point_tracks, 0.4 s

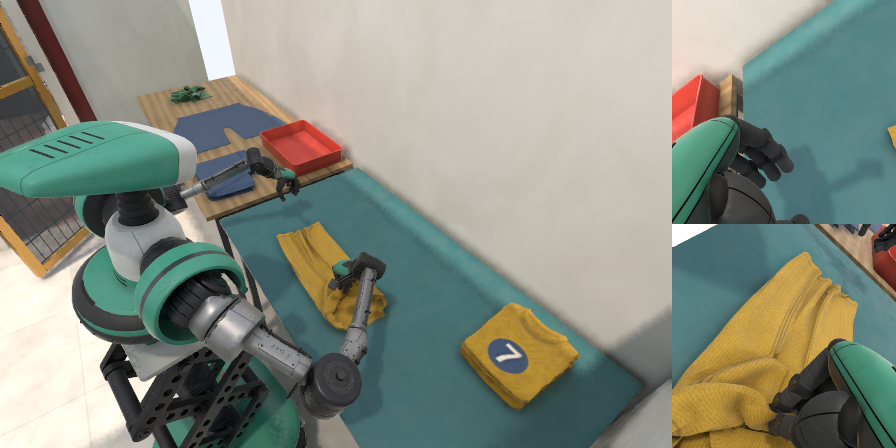R 22 199 1097, 2 75 66, -54 -55 64, 0, tips 13 41 125, 21 50 125, 1 50 126, -13 47 122, -27 49 109. L -178 -110 1354, 2 75 66, -72 47 -51, 39, tips 15 -20 124, 21 -73 125, 4 -74 125, -13 -74 122, -27 -76 109. Base. Camera 1717, -2 -75 -66
0: (342.0, 261.4, 1.017)
1: (343.9, 290.1, 1.091)
2: (340.3, 285.7, 1.103)
3: (0.013, 0.041, 0.125)
4: (0.021, 0.050, 0.125)
5: (0.001, 0.050, 0.126)
6: (-0.013, 0.047, 0.122)
7: (-0.027, 0.049, 0.109)
10: (284.4, 167.1, 1.275)
11: (282.0, 197.5, 1.339)
12: (294.2, 190.8, 1.369)
13: (0.015, -0.020, 0.124)
14: (0.021, -0.073, 0.125)
15: (0.004, -0.074, 0.125)
16: (-0.013, -0.074, 0.122)
17: (-0.027, -0.076, 0.109)
base: (0.000, 0.000, 0.000)

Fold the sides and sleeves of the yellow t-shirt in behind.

0: (348.3, 261.1, 1.001)
1: (347.8, 288.0, 1.081)
2: (344.2, 283.3, 1.092)
3: (0.020, 0.081, 0.104)
4: (0.019, 0.029, 0.115)
5: (0.005, 0.038, 0.120)
10: (284.4, 167.1, 1.275)
11: (281.9, 197.5, 1.339)
12: (294.2, 190.8, 1.369)
16: (-0.013, -0.073, 0.122)
